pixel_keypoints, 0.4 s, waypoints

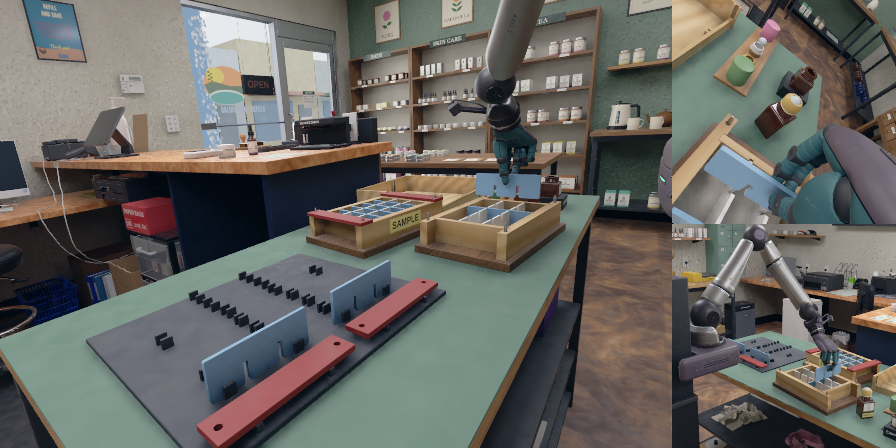R 403 -108 872, 8 96 25, 71 -24 66, 0, tips 15 40 124, 23 55 125, 6 55 125, -10 41 58, -20 39 55. Base. Camera 291, -8 -96 -26

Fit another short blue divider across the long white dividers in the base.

R670367503666446505671442510t501513496i499494498m500494497r500500500l500501501 B500500500
